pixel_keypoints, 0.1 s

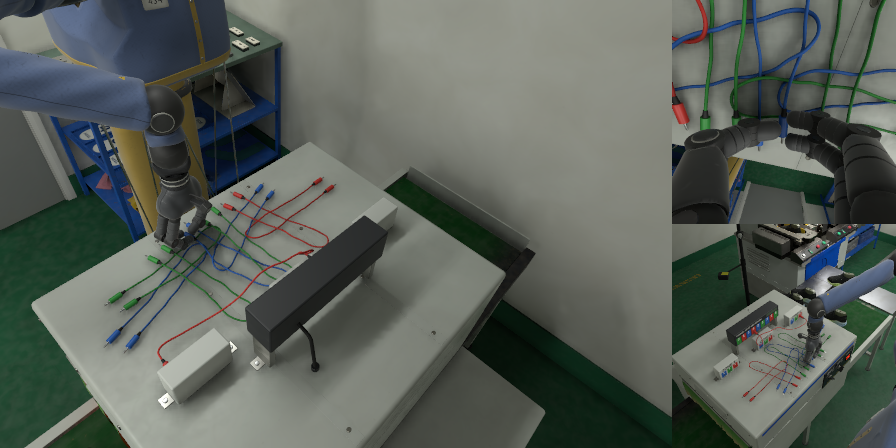R -358 28 1093, -9 67 74, -51 61 -61, 5, tips 0 -15 160, 15 12 161, -15 12 160. Base. Camera 887, 9 -66 -74

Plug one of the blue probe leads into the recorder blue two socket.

R354467511363515508358522512t500508495i500495497m500494497 B500500500
